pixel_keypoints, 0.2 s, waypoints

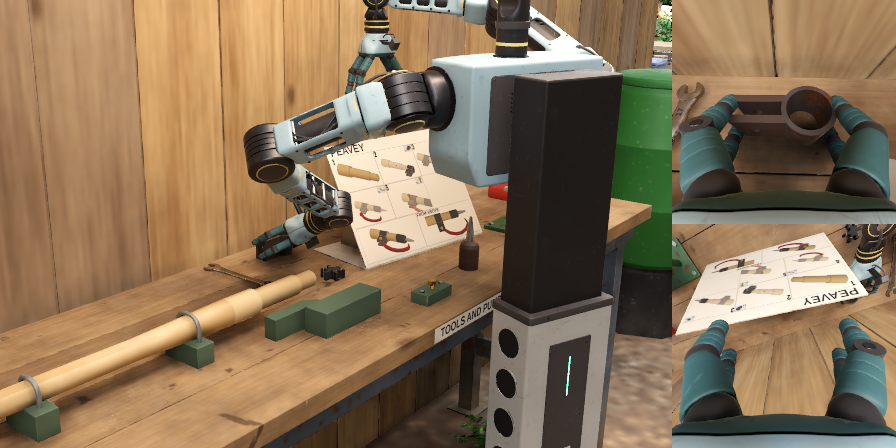R 97 -328 2046, 0 96 29, -87 15 -48, 112, tips 19 -66 131, 19 66 131, -19 66 131, -19 -66 131. L -142 45 2023, -66 35 66, 63 -22 74, 92, tips 19 53 131, 19 -55 132, -19 -54 132, -19 53 132. Base. Camera 681, 0 -96 -30

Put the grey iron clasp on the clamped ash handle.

R539222500561294500515300500 L466475489448496486420510491t500454495i500570482m500569482r500432481 B500500500
